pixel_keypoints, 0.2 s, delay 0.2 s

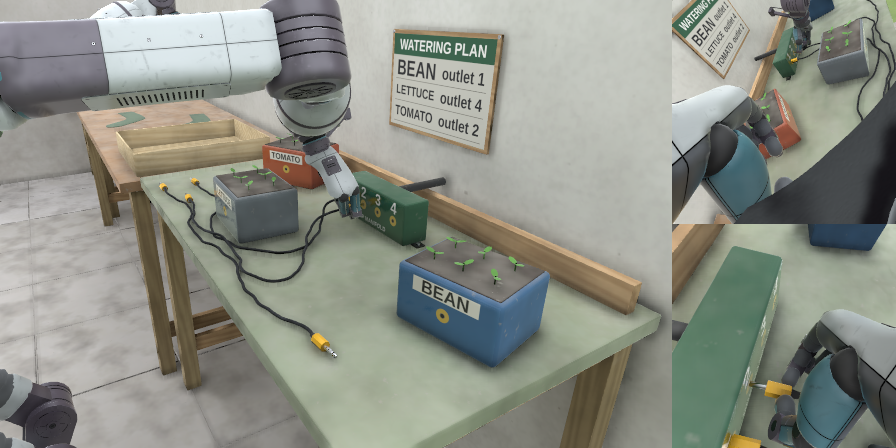R 28 -31 1185, 16 65 74, 39 65 -65, 3, tips 25 40 132, 27 72 135, 9 56 79. L -439 -442 1509, 0 91 41, -87 -20 46, 16, tips 25 -33 133, 25 -84 135, 8 -54 93. Base. Camera 1306, 0 -92 -40

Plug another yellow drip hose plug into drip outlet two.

R508424508514474505517480509t503516493i503485492m500501499 L353223500352284502363286499t500500500i500500500m500500500 B500500500
